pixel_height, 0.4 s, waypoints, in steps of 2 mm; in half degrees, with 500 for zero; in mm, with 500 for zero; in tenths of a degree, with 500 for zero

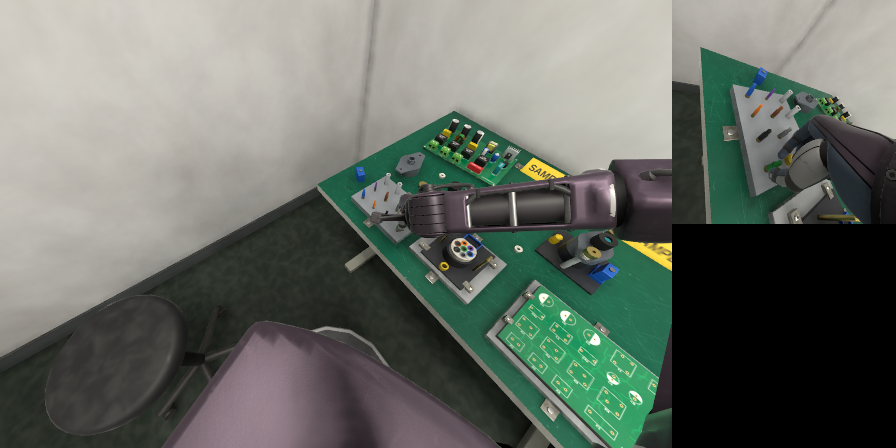R 154 453 294, 0 100 0, 23 0 97, 6, tips 12 26 104, 13 53 105, 5 37 63, -8 34 56, -18 33 50. Base. Camera 1254, 0 84 54, 100 0 0

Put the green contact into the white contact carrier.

R399222401500500500494t500506500i500495500m500500500r500500500l500500500 B500500500
